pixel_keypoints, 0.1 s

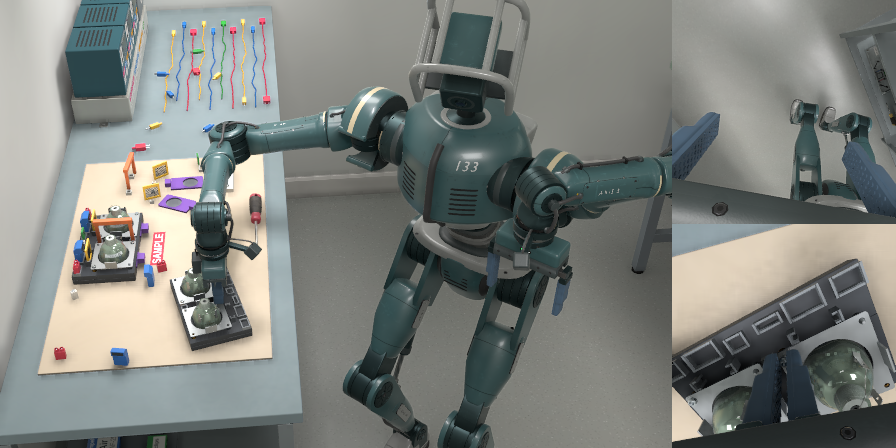R -248 151 1896, 1 79 62, 9 61 -79, 7. L 315 114 1503, 1 79 61, -80 -36 48, 110. Base. Camera 1339, -1 -79 -61

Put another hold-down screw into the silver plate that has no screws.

R377543502383603500382613503 L695517500 B500500500
